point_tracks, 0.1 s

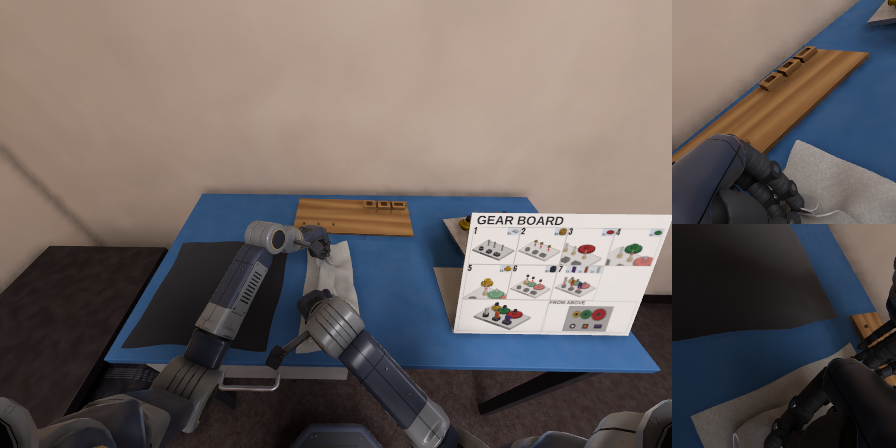R -44 240 604, 14 69 71, -52 -56 65, 0, tips 10 57 117, 20 40 121, 3 64 125, -12 50 121, -28 53 109. L -39 90 750, 24 68 69, -42 72 -56, 0, tips 15 -42 123, 24 -53 125, 4 -50 124, -13 -47 122, -27 -49 109. Base. Head 0 46. Camera 1478, 0 -70 -72
0: (305.0, 300.6, 0.519)
1: (318.4, 328.3, 0.598)
2: (314.4, 321.3, 0.611)
3: (0.010, 0.057, 0.117)
4: (0.020, 0.040, 0.121)
5: (0.003, 0.064, 0.125)
6: (-0.012, 0.050, 0.121)
7: (-0.028, 0.053, 0.109)
10: (309.0, 226.2, 0.667)
11: (320.2, 256.5, 0.744)
12: (323.3, 251.1, 0.755)
13: (0.015, -0.042, 0.123)
14: (0.024, -0.053, 0.125)
15: (0.004, -0.050, 0.124)
16: (-0.013, -0.047, 0.122)
17: (-0.027, -0.049, 0.109)
base: (0.000, 0.000, 0.000)
head: (0.002, 0.799)

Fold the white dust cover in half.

0: (305.1, 300.6, 0.519)
1: (318.4, 328.3, 0.598)
2: (314.4, 321.3, 0.611)
3: (0.018, 0.072, 0.107)
4: (0.019, 0.032, 0.116)
5: (0.004, 0.056, 0.121)
6: (-0.012, 0.053, 0.122)
7: (-0.028, 0.055, 0.110)
10: (309.1, 226.2, 0.666)
11: (320.2, 256.5, 0.744)
12: (323.4, 251.0, 0.755)
13: (0.017, -0.061, 0.114)
14: (0.020, -0.041, 0.120)
15: (0.004, -0.047, 0.122)
16: (-0.013, -0.050, 0.122)
17: (-0.028, -0.052, 0.110)
